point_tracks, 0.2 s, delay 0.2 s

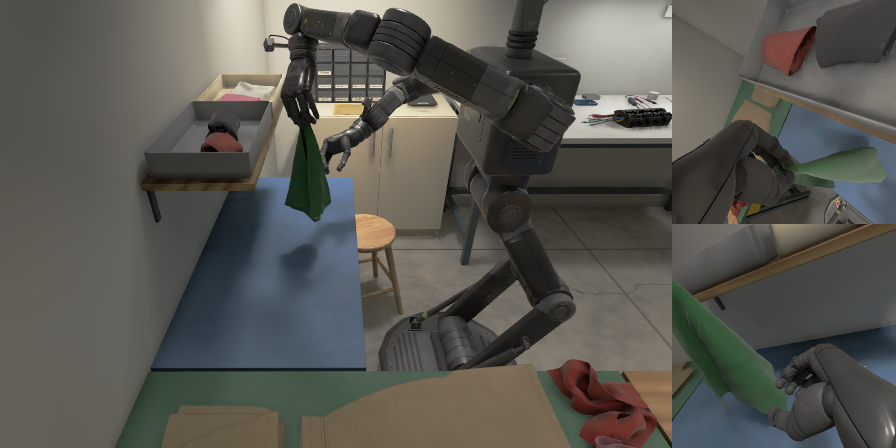R -9 -167 1214, -12 91 -39, -99 -8 12, 22, tips 15 28 124, 21 65 125, 4 66 125, -13 66 122, -28 68 109. L -77 -252 1016, 29 78 55, 41 -62 67, 0, tips 15 -43 123, 21 -57 125, 5 -54 125, -13 -51 121, -28 -53 109. Base. Camera 1538, 0 -84 -55
0: (336.7, 131.9, 1.261)
1: (339.1, 166.2, 1.211)
2: (324.7, 165.4, 1.216)
3: (0.015, 0.028, 0.124)
4: (0.021, 0.065, 0.125)
5: (0.004, 0.066, 0.125)
6: (-0.013, 0.066, 0.122)
7: (-0.028, 0.068, 0.109)
10: (286.2, 71.3, 0.950)
11: (305.4, 117.8, 1.023)
12: (301.7, 121.5, 1.009)
13: (0.015, -0.043, 0.123)
14: (0.021, -0.057, 0.125)
15: (0.005, -0.054, 0.125)
16: (-0.013, -0.051, 0.121)
17: (-0.028, -0.053, 0.109)
base: (0.000, 0.000, 0.000)

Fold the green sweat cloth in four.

0: (340.3, 140.0, 1.268)
1: (341.7, 172.2, 1.207)
2: (327.3, 171.1, 1.213)
3: (0.015, 0.029, 0.124)
7: (-0.028, 0.067, 0.109)
10: (284.6, 72.8, 0.943)
11: (303.5, 117.3, 1.025)
12: (301.2, 121.5, 1.012)
13: (0.016, -0.053, 0.119)
14: (0.021, -0.049, 0.123)
15: (0.004, -0.052, 0.124)
17: (-0.028, -0.052, 0.109)
